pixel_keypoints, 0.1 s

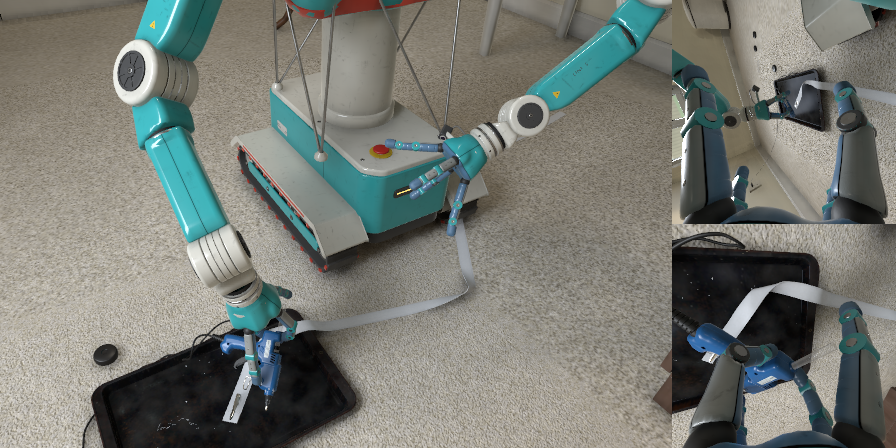R -104 181 864, 25 65 72, 94 3 -35, 25, tips 0 -18 122, 78 0 121, 0 20 122, -79 0 120. L 136 -58 894, -82 56 9, 15 5 99, 126, tips 0 73 124, 92 0 112, 0 -73 123, -92 0 112. Camera 803, 3 -77 -64

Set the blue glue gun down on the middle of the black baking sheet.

R413606532426673516442673525t500523486i500500500m500471482r500500500 Lt500499500i504500496m500500500r497500497
